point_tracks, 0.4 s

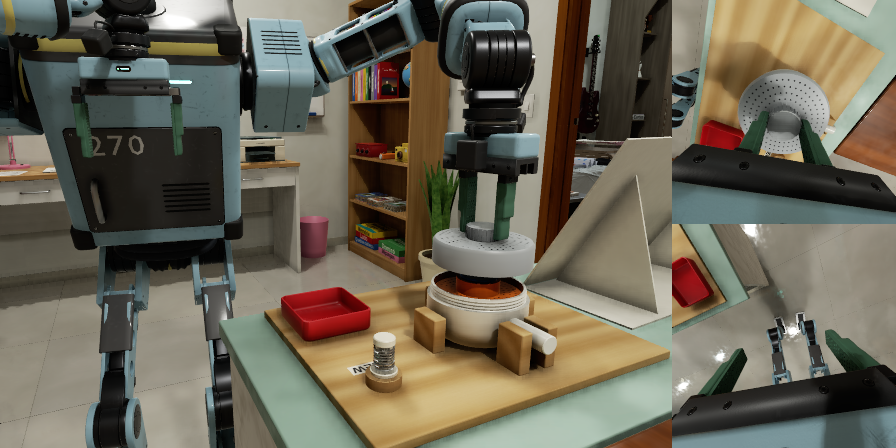R -291 -110 683, 0 97 22, -96 6 -26, 110. L 195 3 626, 1 97 22, 59 18 -79, 43. Base. Camera 297, 0 -97 -22
0: (124.1, 59.2, 0.657)
1: (180.1, 145.9, 0.700)
2: (83.0, 147.9, 0.667)
10: (489.0, 132.7, 0.599)
11: (503.6, 229.8, 0.601)
12: (463.8, 221.2, 0.651)
base: (0.000, 0.000, 0.000)

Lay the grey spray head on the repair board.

0: (124.3, 59.2, 0.657)
1: (180.2, 145.8, 0.700)
2: (83.2, 147.8, 0.667)
10: (488.3, 130.4, 0.658)
11: (495.8, 218.7, 0.661)
12: (469.6, 212.0, 0.707)
